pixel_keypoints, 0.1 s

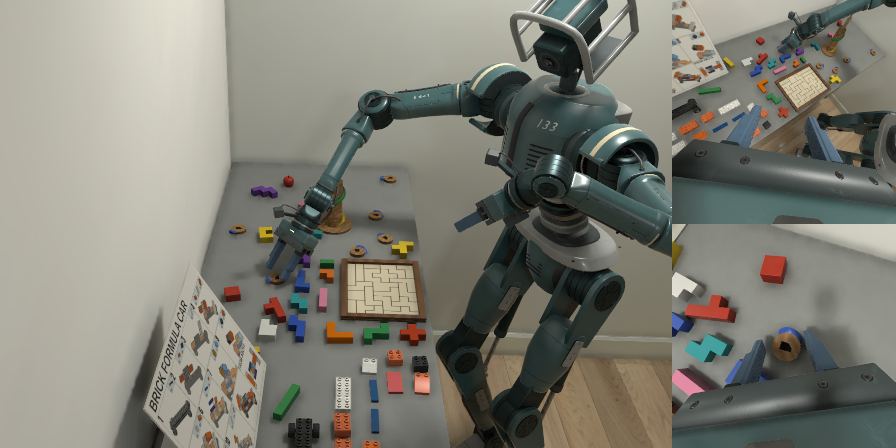R -149 117 1989, -50 86 6, -63 -41 66, 54. L 265 -9 1511, -52 35 78, 71 -33 62, 62. Base. Camera 1135, 3 -86 -50

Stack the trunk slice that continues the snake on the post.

R464513504449584504433564503 L678457500 B500500500
